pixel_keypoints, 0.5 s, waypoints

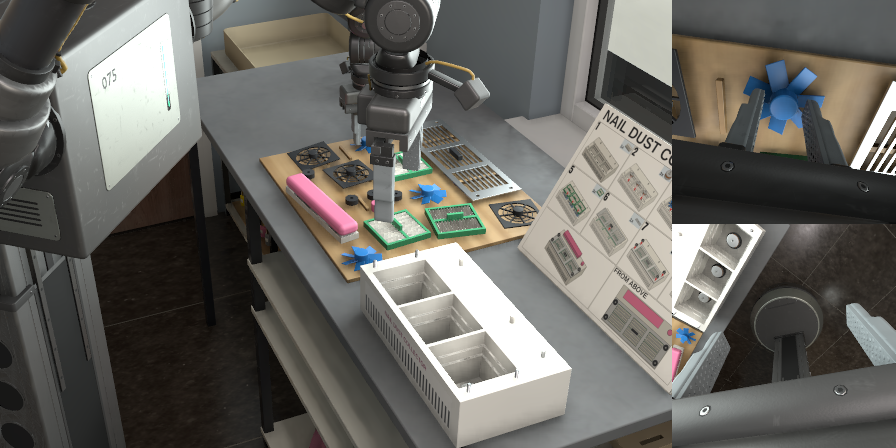R 72 -46 1092, 1 84 54, -31 52 -80, 110. L 68 -188 2058, 1 84 54, 96 -17 24, 36. Base. Camera 988, -1 -84 -54

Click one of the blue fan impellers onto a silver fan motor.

R563296500 L530285497534361495526363499 B500500500
